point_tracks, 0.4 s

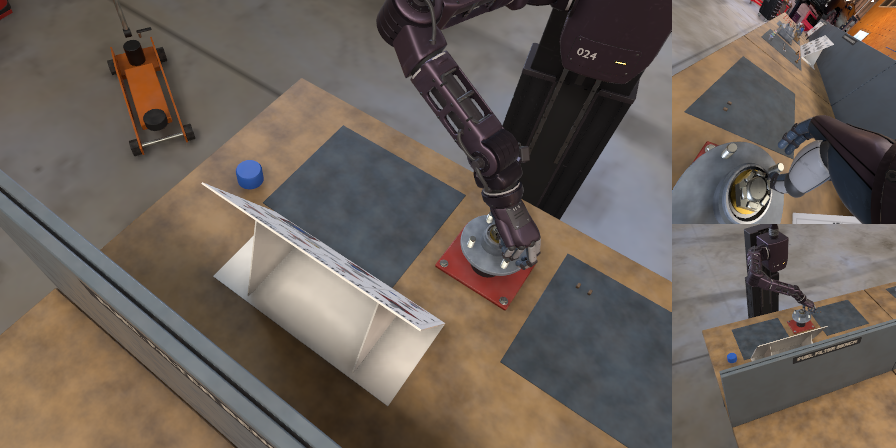R 313 44 978, -1 55 84, 57 69 -45, 33, tips 12 22 104, 20 67 105, 5 67 105, -8 33 55, -18 33 50. Base. Camera 974, 0 -55 -84
0: (531.1, 209.6, 0.878)
1: (500.3, 237.5, 0.990)
2: (521.2, 258.5, 0.966)
3: (0.012, 0.022, 0.104)
4: (0.020, 0.067, 0.105)
5: (0.005, 0.067, 0.105)
6: (-0.008, 0.033, 0.055)
7: (-0.018, 0.033, 0.050)
base: (0.000, 0.000, 0.000)

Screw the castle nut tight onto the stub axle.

0: (523.2, 198.2, 0.889)
1: (491.9, 225.5, 1.004)
2: (516.2, 249.6, 0.976)
3: (0.009, 0.011, 0.104)
4: (0.020, 0.066, 0.105)
5: (0.005, 0.068, 0.105)
6: (-0.008, 0.033, 0.056)
